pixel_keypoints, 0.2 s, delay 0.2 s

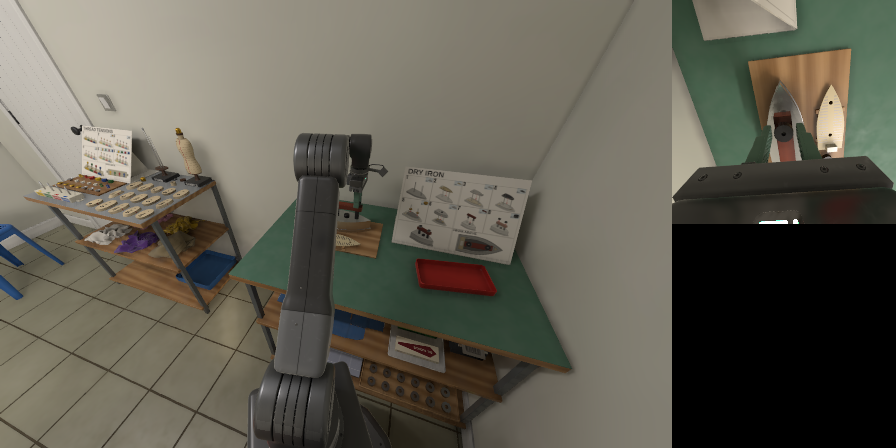R 87 -87 897, 0 80 59, -31 56 -77, 34. Camera 603, 0 -80 -60

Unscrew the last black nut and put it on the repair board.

R522425500521464486520468515
